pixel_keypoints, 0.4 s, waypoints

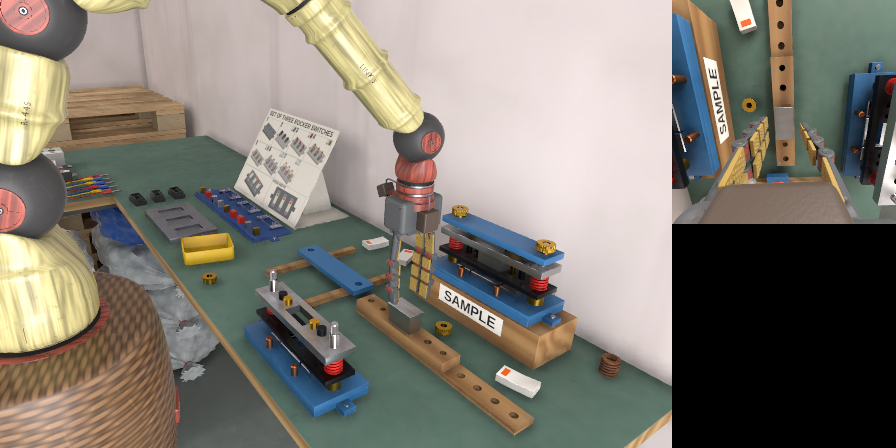R 130 116 927, -1 92 38, -83 21 -52, 51. Base. Camera 570, 2 -92 -38

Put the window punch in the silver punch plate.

R572526513583607512553622513
